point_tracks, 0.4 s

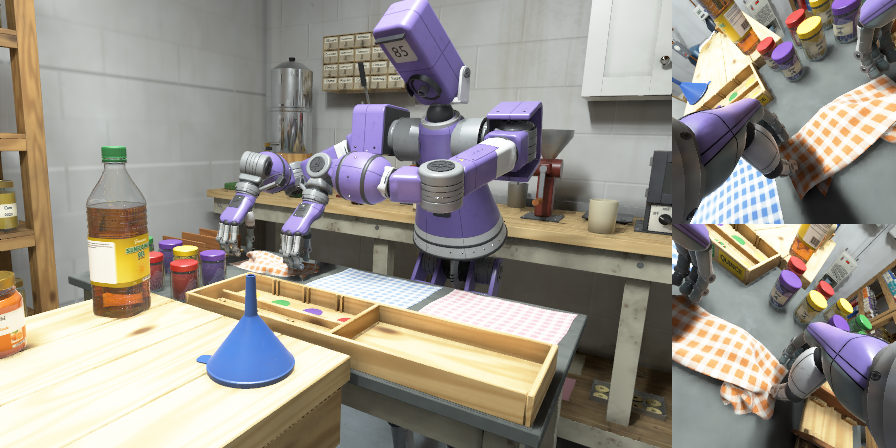R -242 62 1235, 5 95 31, -50 29 -81, 35, tips 15 22 124, 21 72 125, 4 72 125, -12 72 121. L -88 85 1136, 6 95 31, 58 -28 76, 35, tips 15 -22 124, 21 -72 125, 4 -72 125, -13 -72 122. Base. Camera 333, 3 -98 -18
0: (236.1, 202.5, 1.198)
1: (248.4, 243.7, 1.257)
2: (234.3, 250.8, 1.213)
3: (0.015, 0.022, 0.124)
4: (0.021, 0.072, 0.125)
5: (0.004, 0.072, 0.125)
6: (-0.012, 0.072, 0.121)
10: (293.3, 210.3, 1.099)
11: (305.1, 254.8, 1.157)
12: (290.3, 262.7, 1.115)
13: (0.015, -0.022, 0.124)
14: (0.021, -0.072, 0.125)
15: (0.004, -0.072, 0.125)
16: (-0.013, -0.072, 0.122)
base: (0.000, 0.000, 0.000)

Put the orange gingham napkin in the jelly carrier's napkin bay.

0: (235.5, 209.9, 1.199)
1: (248.4, 250.1, 1.261)
2: (234.3, 257.9, 1.217)
4: (0.021, 0.071, 0.126)
5: (0.004, 0.071, 0.126)
6: (-0.013, 0.072, 0.121)
10: (292.2, 218.6, 1.100)
11: (304.7, 262.1, 1.160)
12: (289.9, 270.6, 1.118)
13: (0.015, -0.021, 0.125)
14: (0.021, -0.071, 0.126)
